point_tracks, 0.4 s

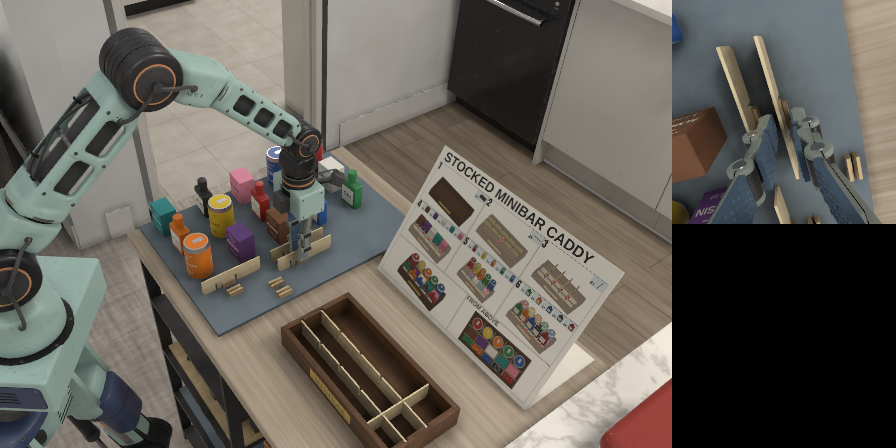R -76 50 1402, -2 74 67, 58 56 -59, 16. Base. Camera 1909, 2 -74 -67
0: (297.9, 203.5, 1.321)
1: (294.0, 242.0, 1.413)
2: (303.4, 252.0, 1.391)
base: (0.000, 0.000, 0.000)

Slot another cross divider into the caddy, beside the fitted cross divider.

0: (297.4, 203.4, 1.321)
1: (295.6, 244.1, 1.408)
2: (300.9, 249.6, 1.396)
